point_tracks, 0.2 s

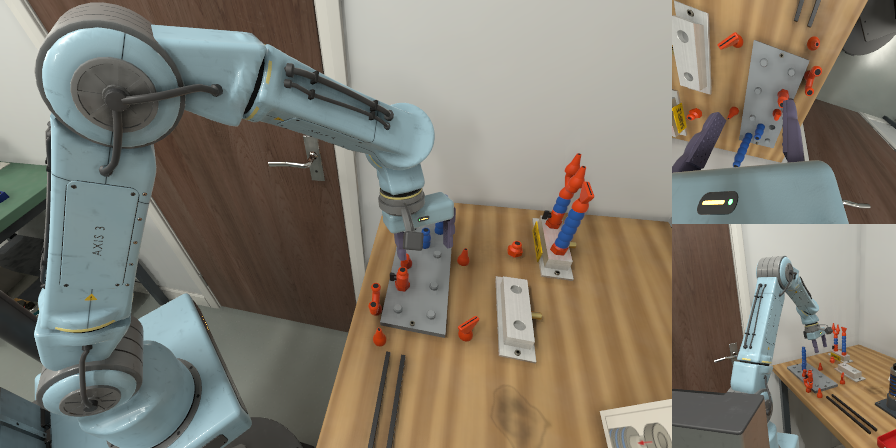R 116 46 572, 16 84 52, -96 24 -10, 72. Camera 633, -12 -72 -69
0: (399.6, 186.4, 0.510)
1: (429.6, 243.6, 0.577)
2: (377.9, 257.4, 0.568)

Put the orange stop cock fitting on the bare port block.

0: (398.5, 186.1, 0.509)
1: (429.4, 243.2, 0.575)
2: (377.5, 257.3, 0.567)
